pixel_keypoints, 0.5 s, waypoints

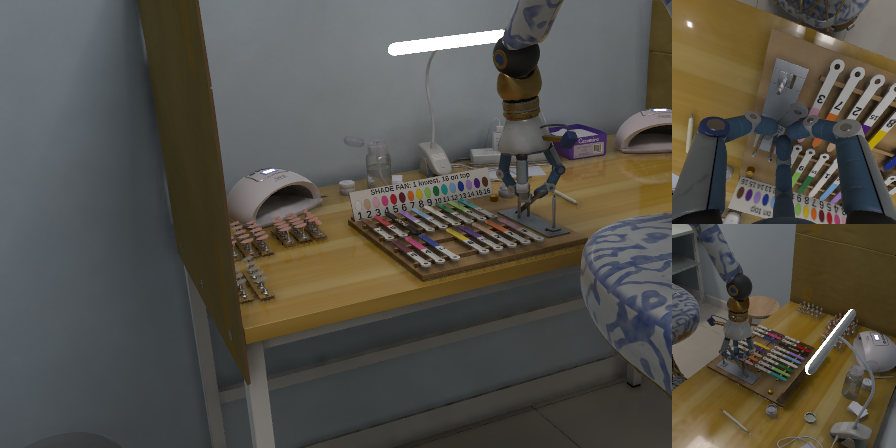R 337 -43 1301, 18 92 35, -97 22 -8, 10, tips 0 -16 133, 8 7 132, -10 6 131. Base. Camera 477, -8 -94 -33

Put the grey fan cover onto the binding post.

R687383501699481500686484500t500503498i500498500m500500500 B500500500
